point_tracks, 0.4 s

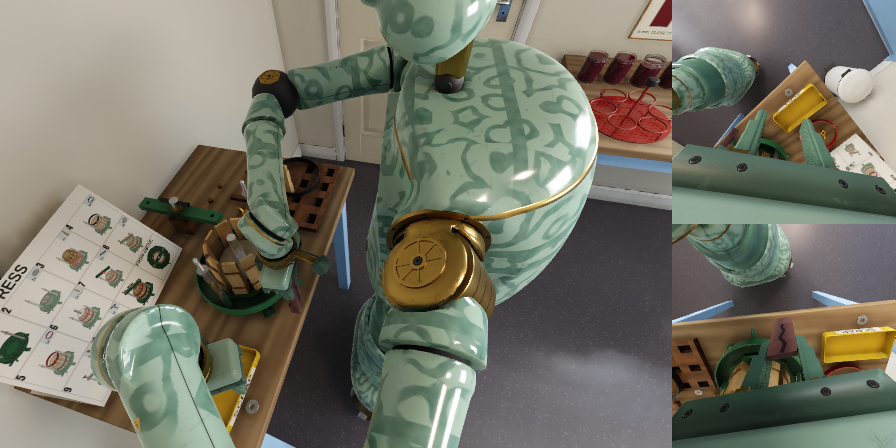R -93 126 704, 6 60 80, -15 80 -58, 32. L -166 242 494, 6 59 80, -95 29 -14, 45. Base. Camera 1628, -6 -60 -80
0: (278.4, 253.6, 0.608)
1: (292.4, 273.0, 0.719)
2: (286.6, 296.1, 0.689)
10: (185.2, 370.0, 0.398)
11: (197.1, 398.9, 0.490)
12: (242.0, 383.0, 0.499)
base: (0.000, 0.000, 0.000)

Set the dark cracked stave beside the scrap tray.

0: (278.5, 253.1, 0.608)
1: (291.9, 275.1, 0.716)
2: (287.3, 293.1, 0.692)
10: (185.6, 369.1, 0.398)
11: (197.3, 398.2, 0.490)
12: (242.1, 382.4, 0.499)
base: (0.032, 0.052, -0.088)
